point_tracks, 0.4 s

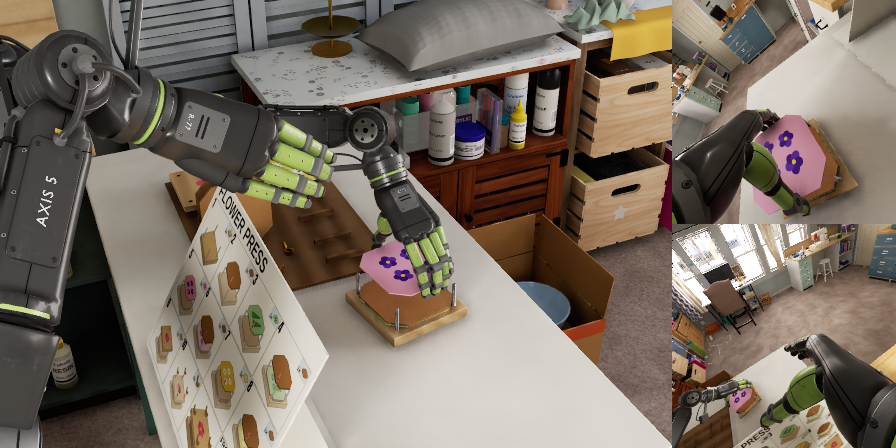R -64 -76 849, 28 13 95, 91 28 -30, 96, tips 15 -12 123, 21 106 124, 4 106 125, -13 107 122, -28 104 102. L 103 72 1346, 4 83 55, -53 -45 72, 96, tips 16 23 117, 21 -115 118, 4 -115 120, -13 -114 118, -28 -108 100. Base. Camera 870, -4 -84 -54
0: (220.0, 115.6, 0.735)
1: (217.6, 130.6, 0.866)
2: (323.2, 161.0, 0.832)
3: (0.015, -0.012, 0.123)
4: (0.021, 0.106, 0.124)
5: (0.004, 0.106, 0.125)
6: (-0.013, 0.107, 0.122)
7: (-0.028, 0.104, 0.102)
10: (401.6, 204.0, 1.280)
11: (380.2, 251.8, 1.387)
12: (423.8, 288.5, 1.304)
13: (0.016, 0.023, 0.117)
14: (0.021, -0.115, 0.118)
15: (0.004, -0.115, 0.120)
16: (-0.013, -0.114, 0.118)
17: (-0.028, -0.108, 0.100)
base: (0.000, 0.000, 0.000)

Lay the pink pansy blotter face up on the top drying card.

0: (219.8, 115.3, 0.735)
1: (217.4, 130.3, 0.867)
2: (322.9, 160.7, 0.832)
10: (401.0, 207.1, 1.283)
11: (380.0, 254.5, 1.391)
12: (423.1, 291.4, 1.307)
13: (0.015, 0.022, 0.117)
14: (0.021, -0.111, 0.120)
16: (-0.013, -0.112, 0.118)
17: (-0.028, -0.109, 0.100)
